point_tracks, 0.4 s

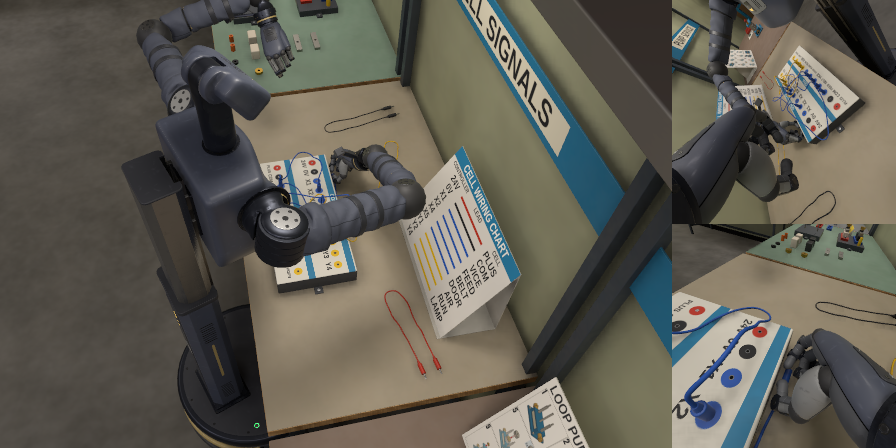R -12 -150 1837, -45 62 64, -21 -77 60, 7, tips 17 31 106, 18 64 108, 6 43 74, -10 40 66, -22 39 60. L -163 -449 1731, 26 56 78, -18 -77 61, 13, tips 17 -27 106, 17 -67 108, 6 -43 75, -10 -41 66, -21 -39 60. Base. Camera 1385, 1 -61 -79
0: (349.2, 148.1, 1.760)
1: (332.2, 178.2, 1.829)
2: (330.4, 171.9, 1.845)
3: (0.017, 0.031, 0.106)
4: (0.018, 0.064, 0.108)
5: (0.006, 0.043, 0.074)
6: (-0.010, 0.040, 0.066)
7: (-0.022, 0.039, 0.060)
10: (265.2, 37.5, 1.637)
11: (279.1, 67.1, 1.741)
12: (280.5, 73.9, 1.721)
13: (0.017, -0.027, 0.106)
14: (0.017, -0.067, 0.108)
15: (0.006, -0.043, 0.075)
16: (-0.010, -0.041, 0.066)
17: (-0.021, -0.039, 0.060)
base: (0.000, 0.000, 0.000)

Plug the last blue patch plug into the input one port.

0: (347.2, 154.1, 1.783)
1: (330.2, 182.8, 1.854)
2: (329.0, 178.2, 1.866)
3: (0.018, 0.038, 0.103)
4: (0.019, 0.054, 0.104)
5: (0.006, 0.043, 0.071)
6: (-0.010, 0.040, 0.063)
7: (-0.021, 0.039, 0.057)
10: (265.3, 37.6, 1.637)
11: (279.2, 67.2, 1.741)
12: (280.6, 74.0, 1.721)
14: (0.017, -0.067, 0.107)
15: (0.006, -0.044, 0.074)
16: (-0.010, -0.041, 0.065)
